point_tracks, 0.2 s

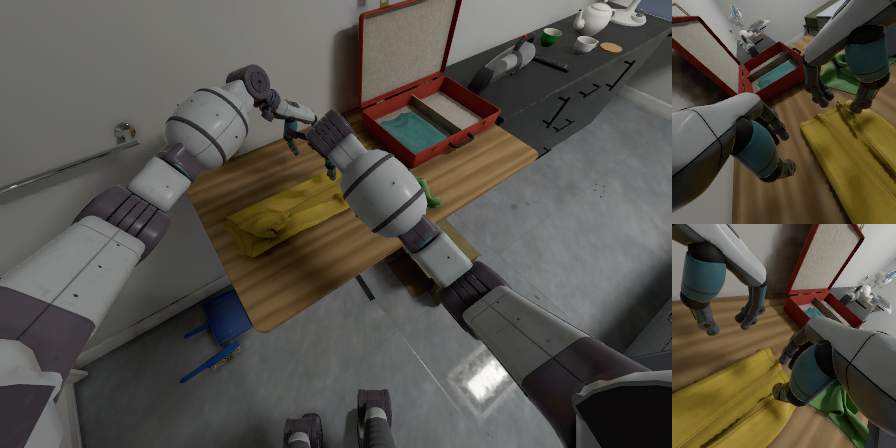R 4 -168 857, -7 52 85, 44 -75 50, 37, tips 21 29 153, 30 86 154, 6 87 155. L -100 -248 909, 5 62 78, -85 44 -30, 38, tips 21 -29 153, 30 -87 155, 5 -87 154. Base. Head 0 56. Camera 728, 0 -56 -83
0: (339.9, 136.2, 0.756)
1: (332.2, 173.6, 0.843)
2: (340.4, 161.3, 0.872)
3: (0.021, 0.029, 0.153)
4: (0.030, 0.086, 0.154)
5: (0.006, 0.087, 0.155)
10: (298.1, 110.7, 0.815)
11: (295.7, 148.9, 0.900)
12: (311.6, 142.4, 0.917)
13: (0.021, -0.029, 0.153)
14: (0.030, -0.087, 0.155)
15: (0.005, -0.087, 0.154)
base: (0.000, 0.000, 0.000)
head: (0.001, 0.980)

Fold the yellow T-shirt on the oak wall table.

0: (340.2, 136.3, 0.756)
1: (332.5, 173.7, 0.844)
2: (340.7, 161.4, 0.872)
5: (0.006, 0.087, 0.154)
10: (298.5, 110.8, 0.815)
11: (296.0, 148.9, 0.901)
12: (311.9, 142.5, 0.918)
15: (0.005, -0.086, 0.155)
base: (-0.006, 0.031, -0.060)
